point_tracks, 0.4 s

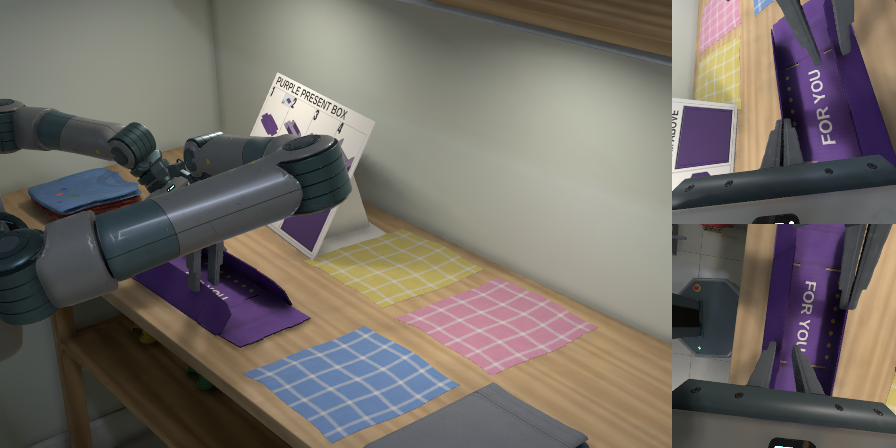R -241 103 1993, -10 85 51, 79 -25 57, 29. L -230 50 2122, 61 77 20, -70 63 -33, 2. Base. Camera 1754, -3 -91 -41
0: (205.1, 223.4, 1.931)
1: (191.1, 283.3, 1.979)
2: (214.3, 275.7, 2.007)
10: (177.5, 201.1, 2.099)
11: (212.5, 252.5, 2.119)
12: (220.8, 245.3, 2.126)
base: (0.000, 0.000, 0.000)

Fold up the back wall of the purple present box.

0: (208.2, 226.2, 1.937)
1: (194.5, 285.8, 1.985)
2: (217.4, 278.1, 2.013)
10: (177.4, 201.0, 2.098)
11: (212.7, 252.2, 2.119)
12: (220.3, 245.6, 2.125)
